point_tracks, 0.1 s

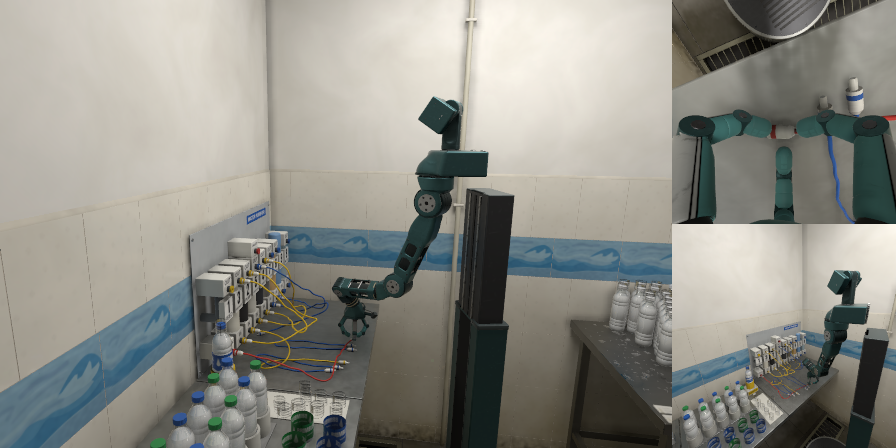R 74 488 1799, -4 99 11, -86 2 -50, 30, tips 0 -23 136, 20 12 136, -21 12 136. Base. Camera 849, 1 -98 -20
0: (353.8, 310.0, 1.785)
1: (357.4, 336.3, 1.811)
2: (347.4, 338.2, 1.786)
3: (0.000, -0.023, 0.136)
4: (0.020, 0.012, 0.136)
5: (-0.021, 0.012, 0.136)
base: (0.000, 0.000, 0.000)

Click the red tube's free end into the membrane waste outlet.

0: (353.6, 312.8, 1.788)
1: (357.2, 339.1, 1.814)
2: (347.2, 341.0, 1.789)
4: (0.020, 0.011, 0.136)
